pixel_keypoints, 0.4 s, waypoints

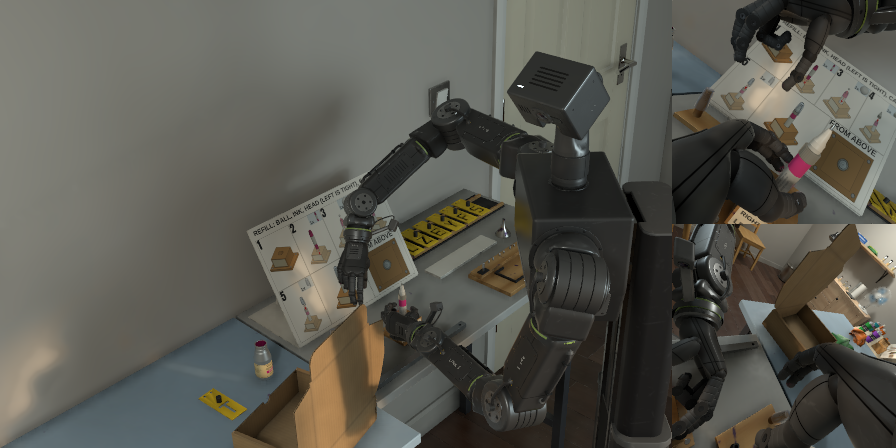R 57 156 1982, 8 87 49, -25 49 -84, 54, tips 12 6 104, 20 73 105, 5 72 105, -8 34 55, -18 33 50. L 157 199 2042, 20 -28 94, 98 4 -20, 30, tips 13 -18 104, 20 -61 105, 5 -61 105, -8 -34 55, -18 -33 50. Base. Camera 1245, -6 -87 -49

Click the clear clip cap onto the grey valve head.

R491569501506624498483649503t500501500i500500500m500500500r500500500l500500500 L559655500t500500500i501500500m500500500r500500500l500500500 B500500500
